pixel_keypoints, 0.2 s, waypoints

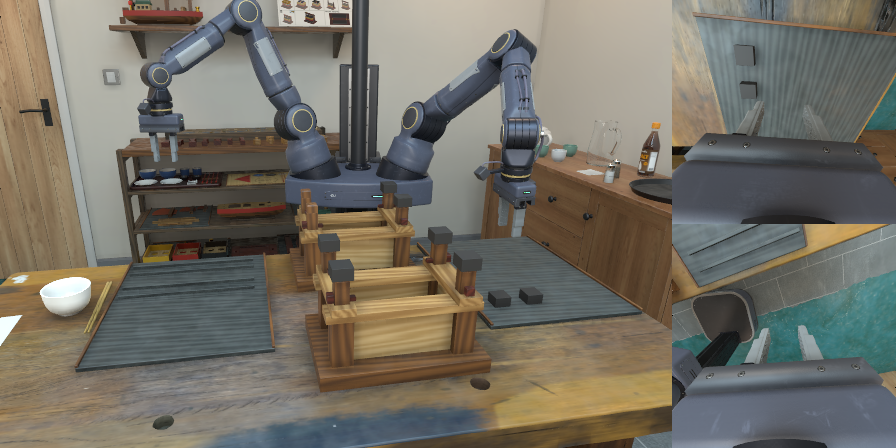R -485 -190 1372, 0 94 33, -100 -1 4, 40. L 415 5 1150, 4 91 41, -16 -40 90, 56. Base. Camera 562, 0 -94 -34

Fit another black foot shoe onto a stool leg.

R325335500 L693463482678525479695545477 B500500500
